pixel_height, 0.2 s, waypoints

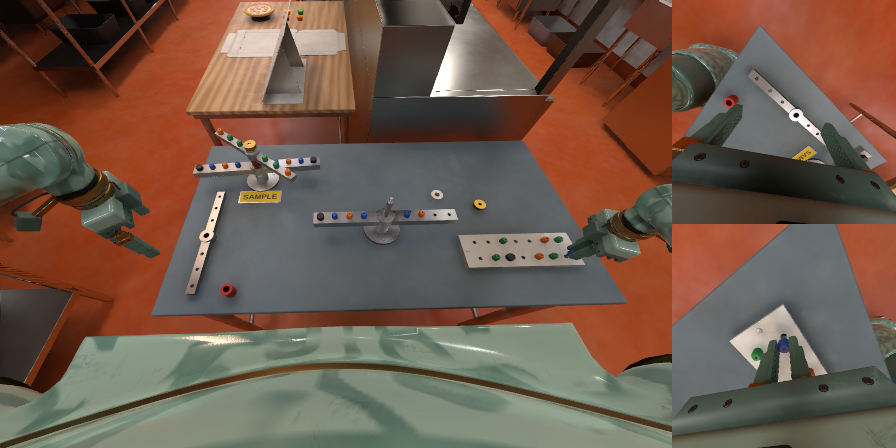R 639 571 254, 1 100 0, -32 1 -95, 15. L -403 430 241, 1 100 0, -52 0 85, 110. Base. Camera 617, 0 86 51, 100 0 0

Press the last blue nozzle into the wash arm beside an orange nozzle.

R568243072500500501485 L145229187 B500500500
